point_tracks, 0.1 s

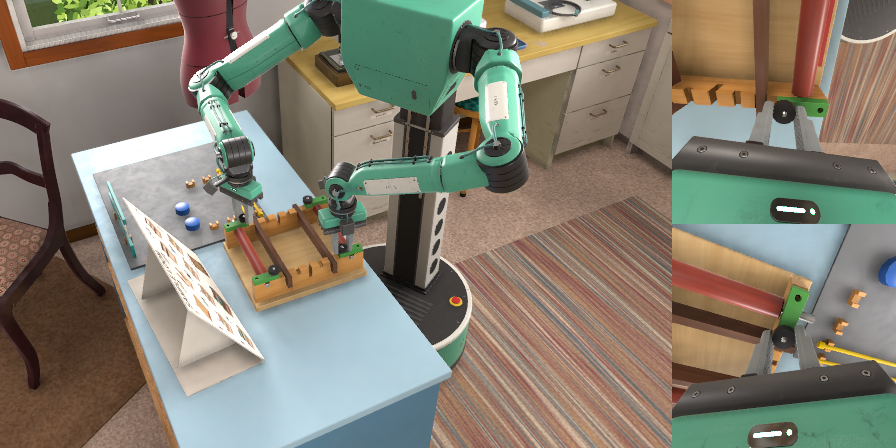R -247 -20 1805, 0 76 65, -82 -37 44, 27. L 16 58 1714, 0 76 65, 94 -22 25, 26. Base. Camera 1267, 0 -76 -65
0: (238.8, 179.5, 1.728)
1: (249.5, 218.8, 1.795)
2: (236.4, 212.3, 1.816)
10: (341.4, 209.5, 1.635)
11: (349.6, 243.8, 1.719)
12: (332.7, 247.8, 1.708)
base: (0.000, 0.000, 0.000)

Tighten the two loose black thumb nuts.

0: (238.8, 179.2, 1.728)
1: (245.6, 219.4, 1.793)
2: (240.1, 211.1, 1.819)
10: (341.3, 209.3, 1.636)
11: (348.7, 246.3, 1.712)
12: (333.6, 245.0, 1.716)
